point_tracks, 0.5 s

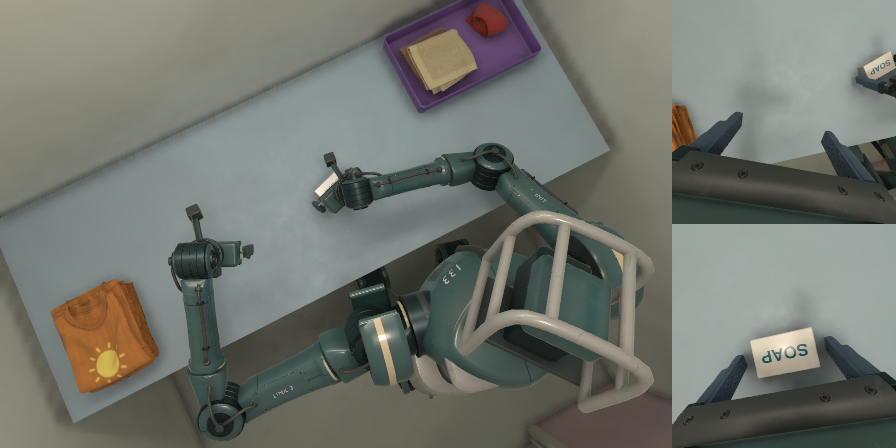R -8 -90 1258, -26 -11 96, 71 -70 11, 108. L -244 56 1052, 0 -3 100, 100 -3 0, 110. Base. Camera 2061, 0 -13 -99
0: (344.8, 190.0, 1.143)
1: (313.8, 205.2, 1.251)
2: (349.4, 170.8, 1.265)
10: (206.7, 254.4, 0.933)
11: (251.4, 248.2, 1.053)
12: (190.9, 249.8, 1.052)
base: (0.000, 0.000, 0.000)

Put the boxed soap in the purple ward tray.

0: (344.9, 190.6, 1.145)
1: (314.3, 205.0, 1.253)
2: (348.9, 171.4, 1.267)
